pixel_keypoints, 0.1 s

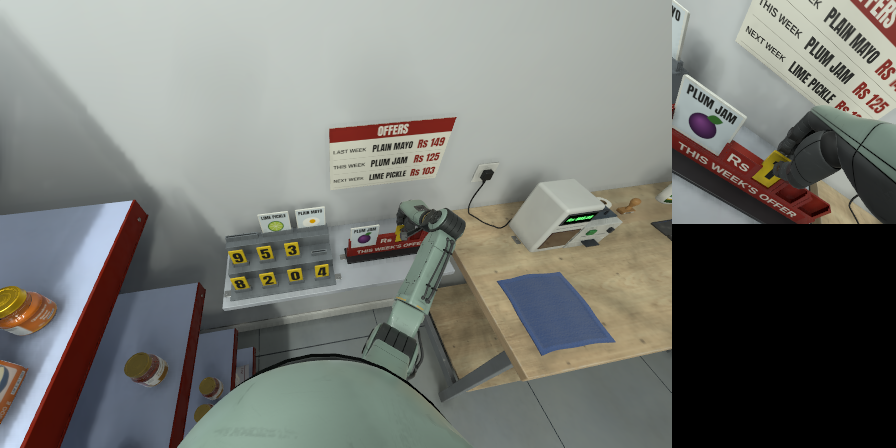R 235 11 948, -3 49 87, -17 -86 47, 0, tips 19 45 148, 28 64 150, 6 65 150, -16 60 146. Base. Head -6 49. Camera 852, 0 -66 -75

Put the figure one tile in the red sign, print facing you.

R575478505565507507565502502t502517494i499490496m500495498r500500500 B500500500
